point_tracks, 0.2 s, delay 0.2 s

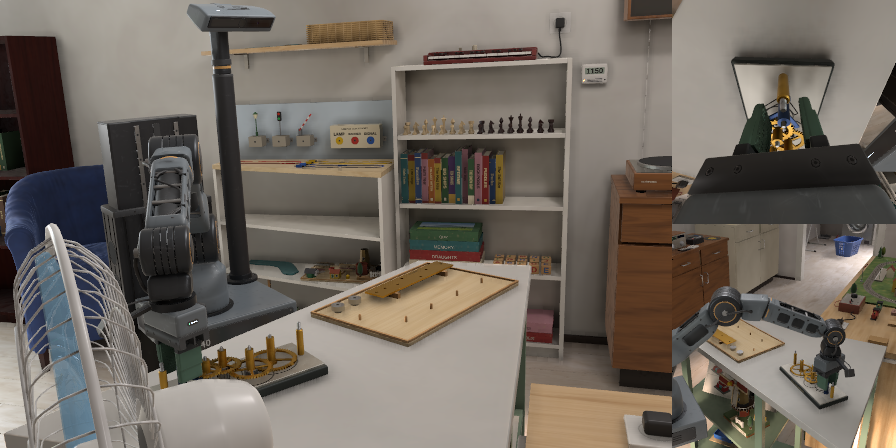R -239 221 1029, 5 97 25, -72 -13 68, 36. Base. Camera 512, -5 -97 -24
0: (171.0, 293.1, 0.999)
1: (190.6, 371.6, 1.010)
2: (169.8, 361.4, 1.048)
base: (0.000, 0.000, 0.000)

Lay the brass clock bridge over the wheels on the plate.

0: (170.2, 273.1, 0.994)
1: (189.9, 352.3, 1.004)
2: (169.0, 343.0, 1.042)
